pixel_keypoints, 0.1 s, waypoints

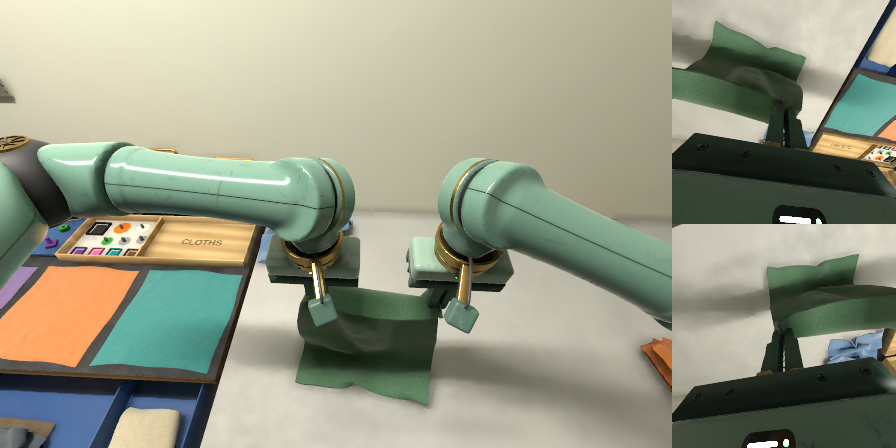R 147 109 464, 1 62 78, -100 -4 5, 4. L -26 106 474, 1 63 78, -100 -4 5, 4. Base. Head 11 43. Camera 1466, 0 -73 -68

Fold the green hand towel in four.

R611538632597597613585596612 L482531630480591608491591609 B500500500 E500503
